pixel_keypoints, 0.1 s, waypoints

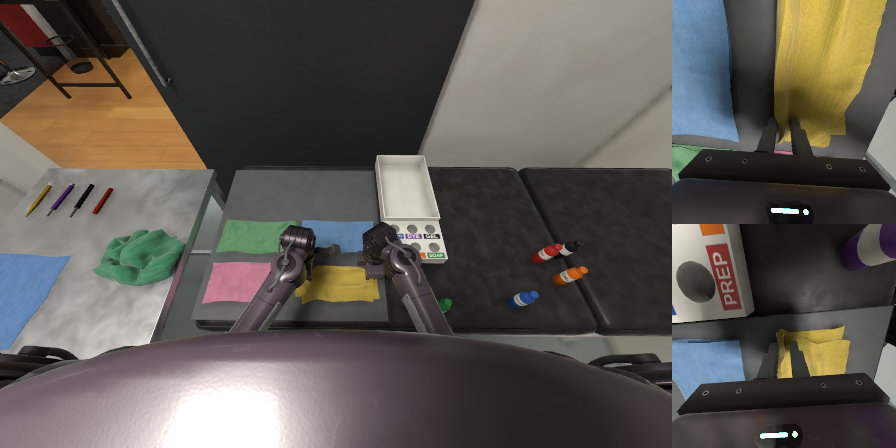R 105 146 752, 0 52 85, -1 85 -52, 16. L -89 148 751, 0 52 85, -1 85 -52, 19. Base. Camera 737, 0 -52 -85

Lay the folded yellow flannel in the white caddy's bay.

R538547498532565495533577501 L466547499470576504471565495 B500500500
